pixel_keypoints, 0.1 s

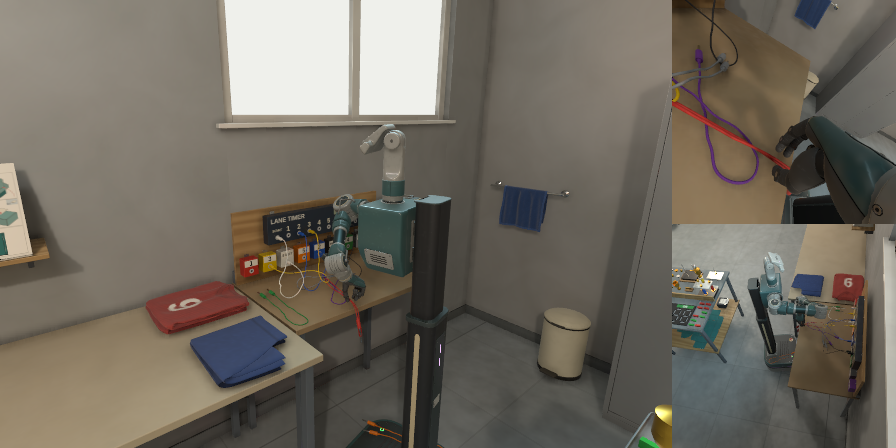R 62 303 1641, -9 91 40, 82 -16 54, 19, tips 15 31 124, 24 65 125, 6 65 125, -10 40 66, -22 39 59. Base. Camera 1556, 0 -96 -26

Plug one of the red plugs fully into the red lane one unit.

R517574501508614499519609503t500497500i500500500m500501500r500500500l500500500 B500500500
